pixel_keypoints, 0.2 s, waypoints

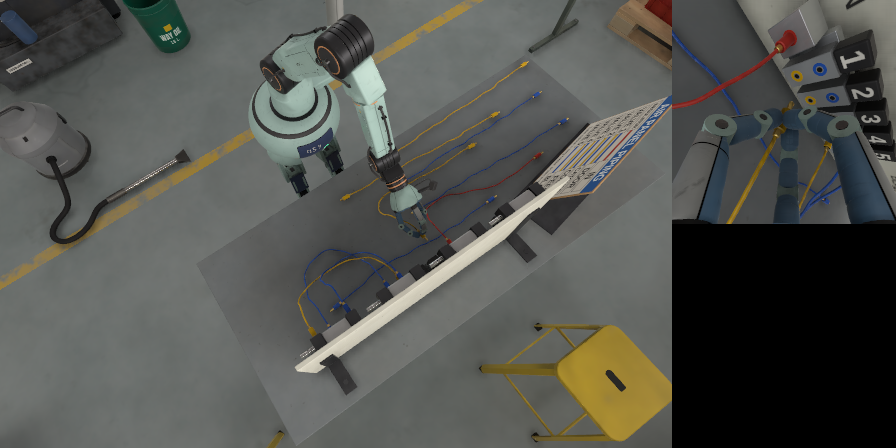R 255 21 1186, 48 85 23, -62 51 -60, 5, tips 0 -10 144, 7 3 143, -9 12 146. Base. Camera 2083, -8 -36 -93

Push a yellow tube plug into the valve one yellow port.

R572472499592521499589525504t500506497i498498499m506493496 B500500500
